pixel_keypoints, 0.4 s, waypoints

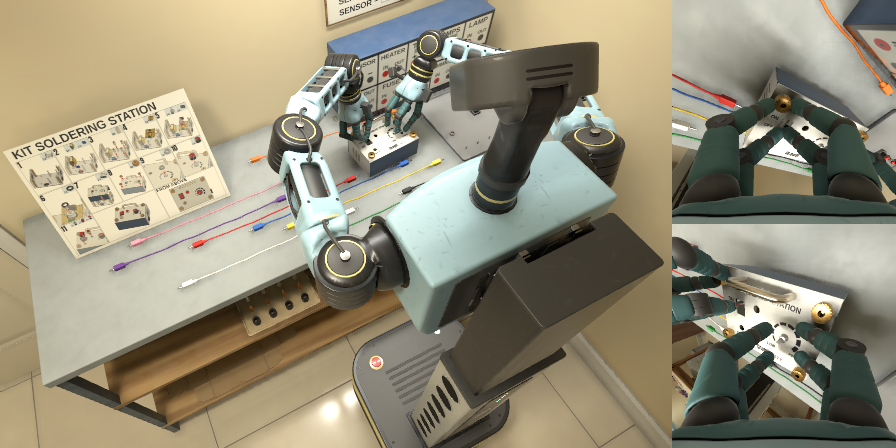R 168 -273 1203, -32 76 56, 66 -24 71, 23, tips 19 -19 131, 19 20 131, -19 20 131, -19 -19 131. L 65 -244 1194, 23 52 83, 48 -80 37, 14, tips 19 14 131, 19 -16 131, -19 -7 131, -19 5 131. Base. Camera 963, -5 -54 -84

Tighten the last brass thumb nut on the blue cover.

R578295510553357503566354515i500520504m500528503r500501500 L512319501521368494514371505t500492497i500512495m500514493r500486493 B500500500
